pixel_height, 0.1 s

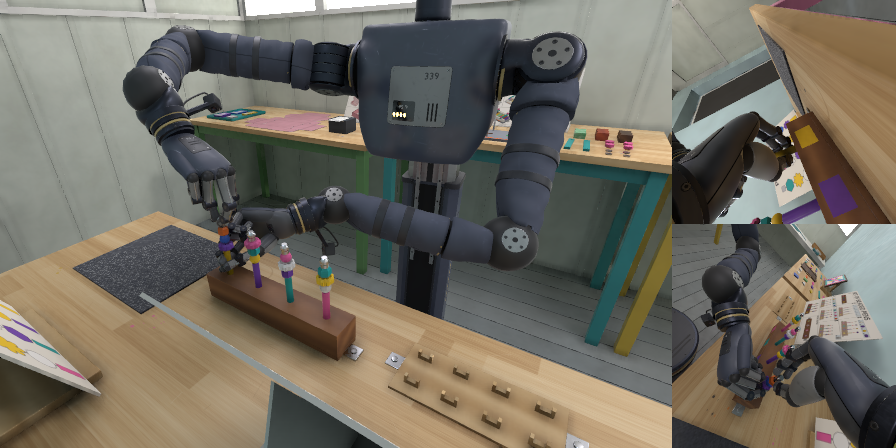R -199 254 536, 0 100 -7, 82 -4 -57, 8, tips 15 35 124, 25 56 126, 5 60 125, -10 43 56, -22 41 51. L -199 342 526, -54 25 -81, 83 0 -55, 0, tips 15 -40 123, 24 -54 125, 5 -48 124, -10 -43 56, -22 -42 51. Base. Camera 407, -1 46 89, 100 3 0

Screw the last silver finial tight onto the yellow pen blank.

R220214154499446503511t500494500i500510499m500506500r500499502l501499502 L229260065500501499500t503469483i493525486m500508495r500500500l501501501 B500500500
